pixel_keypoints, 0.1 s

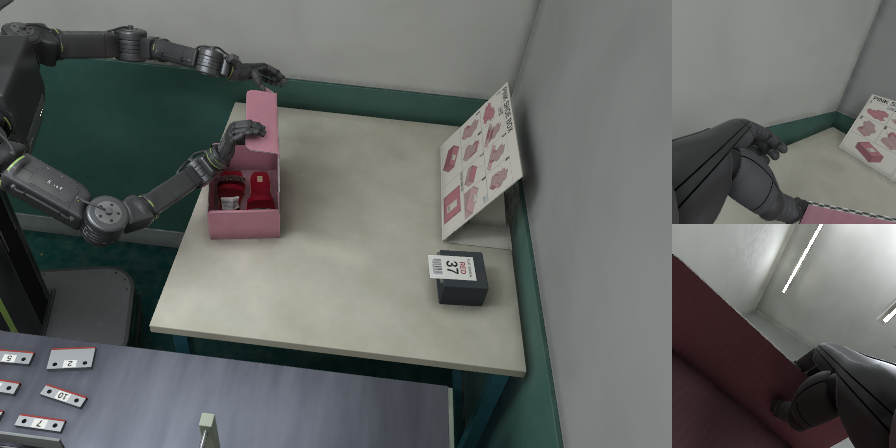R -185 -231 1561, 99 -12 0, -8 -69 -72, 0, tips 12 33 103, 18 46 103, 2 44 105, -11 46 102, -23 65 92. L -174 -394 1817, 70 69 18, -49 65 -58, 56, tips 12 -9 105, 18 -77 106, 4 -77 105, -10 -79 102, -23 -79 90. Base. Camera 2045, 6 -70 -71

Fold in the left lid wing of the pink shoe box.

R379370502426366502425357502t502512495i500497499m503487493r501495498l500500500 L407254497422314490443294490t501511498i500501500m500500500r500500500 B500500500
